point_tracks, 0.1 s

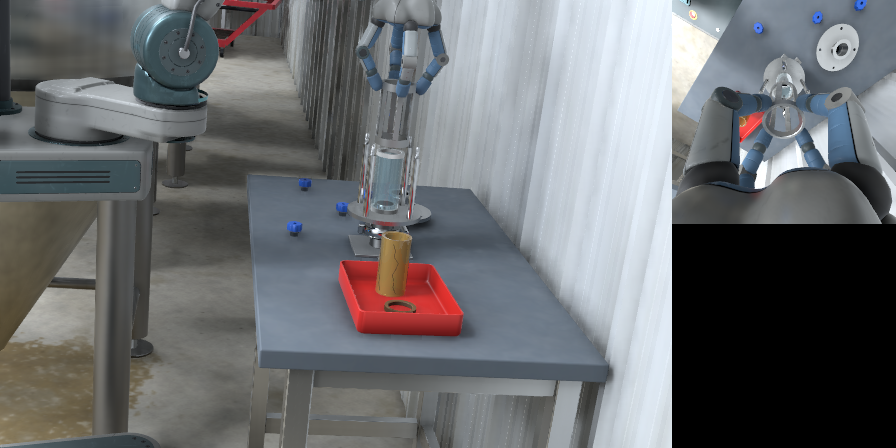R 103 -232 1658, -10 95 31, 99 6 12, 51, tips 0 -35 157, 35 0 157, 0 35 158, -36 0 157. Camera 577, 10 -95 -31
0: (407.0, 7.3, 1.620)
1: (376.7, 79.7, 1.653)
2: (419.4, 83.2, 1.662)
3: (0.000, -0.035, 0.157)
4: (0.035, 0.000, 0.157)
5: (0.000, 0.035, 0.158)
6: (-0.036, 0.000, 0.157)

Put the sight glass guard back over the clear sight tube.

0: (406.1, 10.6, 1.623)
1: (380.6, 83.3, 1.657)
2: (414.3, 85.9, 1.663)
3: (0.000, -0.023, 0.152)
4: (0.015, 0.000, 0.150)
5: (0.000, 0.014, 0.150)
6: (-0.017, 0.000, 0.150)
